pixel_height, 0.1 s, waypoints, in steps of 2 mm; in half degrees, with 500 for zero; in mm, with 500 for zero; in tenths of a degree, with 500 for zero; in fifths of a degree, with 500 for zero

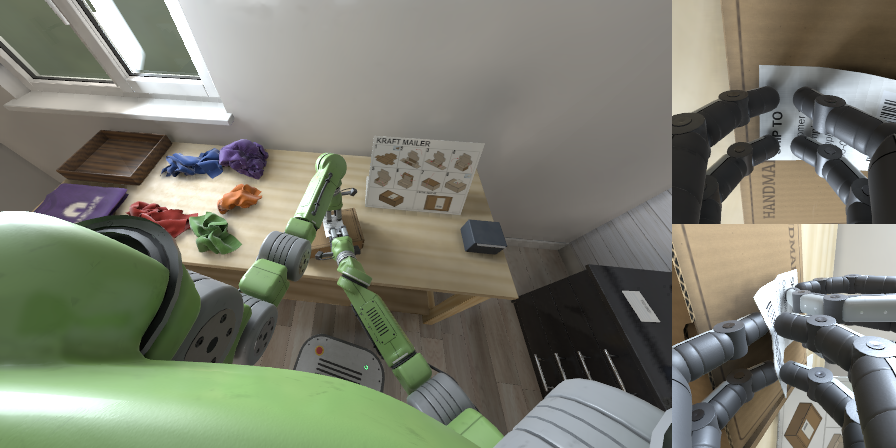R 0 703 416, -20 45 87, -3 -89 45, 3, tips 18 -17 145, 18 2 143, -18 4 143, -18 -11 144. L -15 723 501, 0 100 -2, 20 -2 -98, 8, tips 18 13 146, 18 -11 146, -18 -10 146, -18 13 147. Base. Head 17 57. Camera 1615, 0 84 54, 100 0 0

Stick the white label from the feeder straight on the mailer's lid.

R335233455477499491511t500495501i500507503m500506502r500496501 L332218439501500500520t500500500i500481506m500483505r500501499 B500500500 E499500
